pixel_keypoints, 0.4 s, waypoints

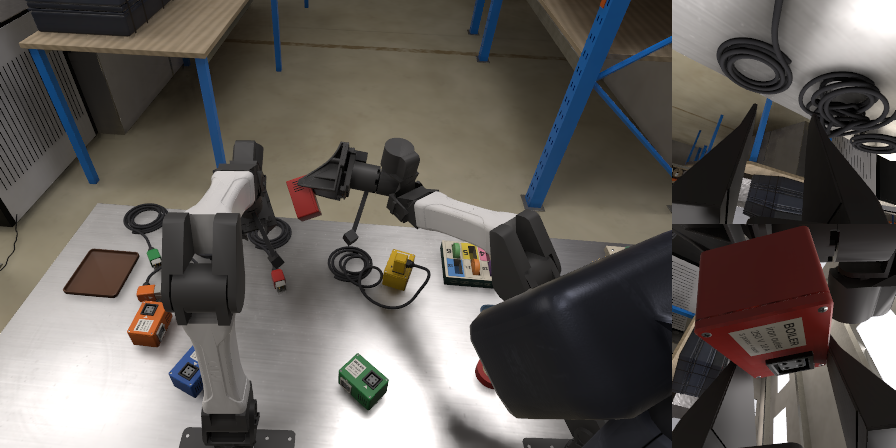R -63 -77 926, -98 -21 7, -4 -13 -99, 55. L -176 23 998, -13 23 96, -94 29 -20, 41. Camera 817, 2 -73 -68

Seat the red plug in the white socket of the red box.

R543452570488436524494439539 L447563513428575509454566513
